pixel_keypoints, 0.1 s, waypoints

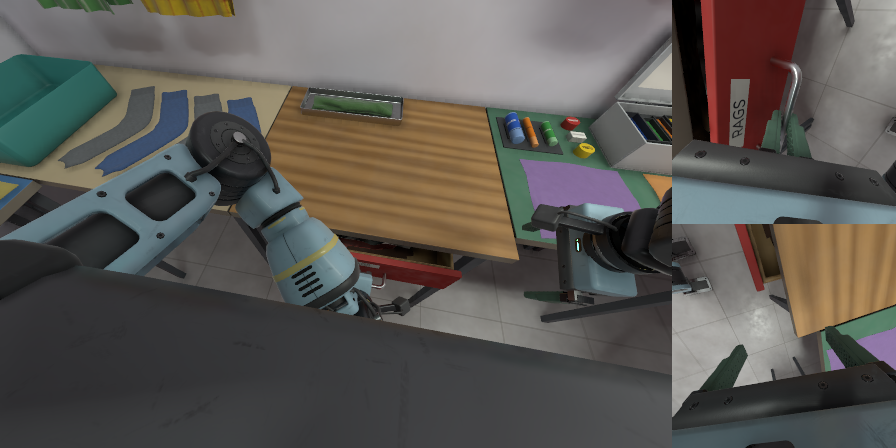R 342 62 393, 5 29 96, 20 -94 27, 110. L 51 143 557, 10 -10 99, -15 98 12, 10. Base. Head 10 60. Camera 1240, 0 -50 -87

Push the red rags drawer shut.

R770531503697608502693499503 L521598528521576521522565523 B500501500
